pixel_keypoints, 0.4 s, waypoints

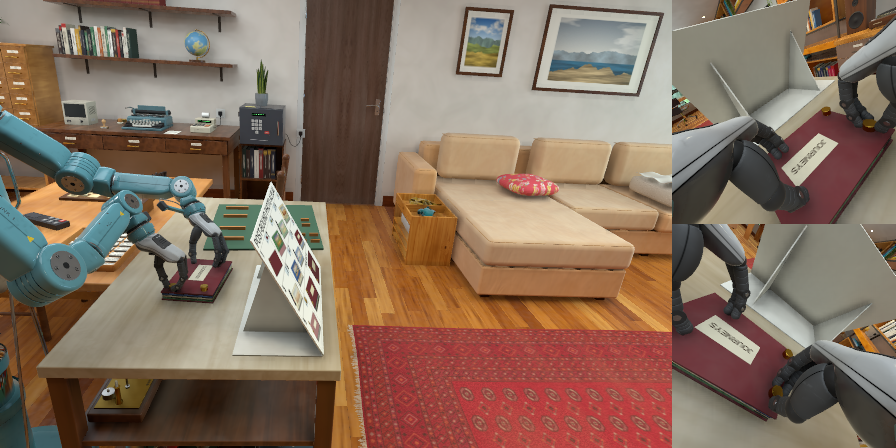R -414 152 1069, -6 93 35, 98 12 -15, 9, tips 15 33 124, 24 59 126, 6 55 124. L -371 105 1197, -10 99 2, -95 -10 28, 56, tips 17 -12 124, 21 -83 125, 5 -83 125. Base. Camera 1388, 6 -93 -36

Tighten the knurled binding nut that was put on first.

R333522502330586502344588501t500498500i500503500m499502501 L373494502356554503382559501t498502500i500500500m500499500 B500500500
